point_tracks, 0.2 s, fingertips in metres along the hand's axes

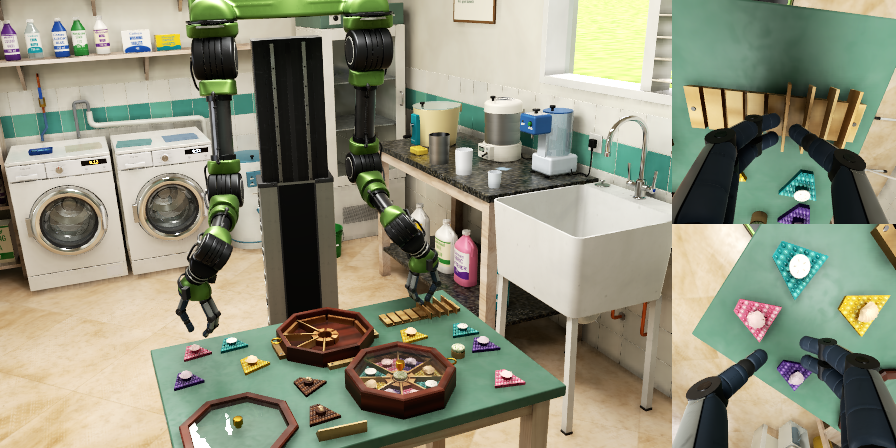R -358 273 1776, 4 94 33, 92 9 -38, 35, tips 0 -27 145, 12 25 147, -12 25 147. L 258 217 1999, 3 94 33, 93 -15 33, 10, tips 0 14 146, 12 -13 146, -12 -13 147. Base. Camera 1747, -4 -94 -33
0: (193.2, 285.3, 1.736)
1: (189.5, 325.5, 1.786)
2: (207.4, 328.6, 1.765)
3 thumb: (0.000, -0.027, 0.145)
4 index: (0.012, 0.025, 0.147)
5 middle: (-0.012, 0.025, 0.147)
10: (422.7, 259.0, 1.959)
11: (426.8, 295.7, 2.003)
12: (417.9, 297.5, 1.994)
13 thumb: (0.000, 0.014, 0.146)
14 index: (0.012, -0.013, 0.146)
15 middle: (-0.012, -0.013, 0.147)
base: (0.000, 0.000, 0.000)

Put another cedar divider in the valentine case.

0: (193.2, 285.4, 1.735)
1: (189.4, 325.5, 1.786)
2: (207.4, 328.7, 1.765)
4 index: (0.012, 0.026, 0.147)
5 middle: (-0.012, 0.026, 0.147)
10: (422.8, 260.8, 1.961)
11: (427.3, 297.4, 2.005)
12: (418.3, 299.3, 1.995)
13 thumb: (0.000, 0.014, 0.145)
